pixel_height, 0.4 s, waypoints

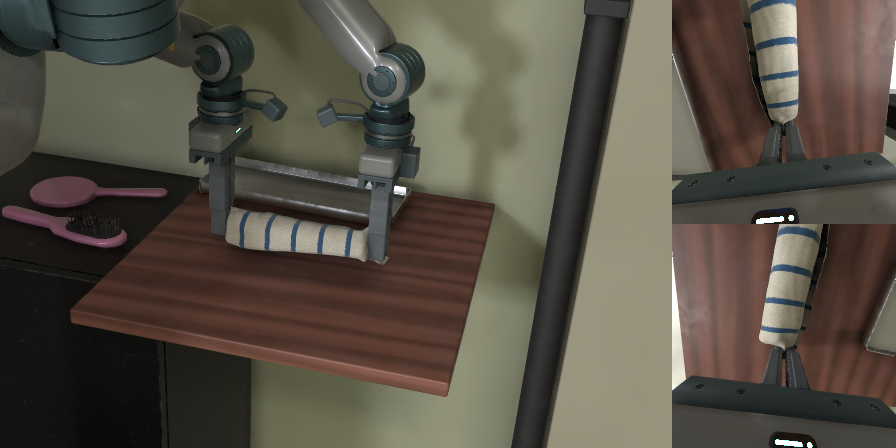R 90 592 1138, 0 100 0, 26 0 97, 7. L -141 593 1200, 0 100 0, -26 0 -97, 7. Base. Camera 641, 2 44 90, 100 -5 0

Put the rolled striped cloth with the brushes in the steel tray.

R361197060503507498501 L223172060504507497501 B500500500
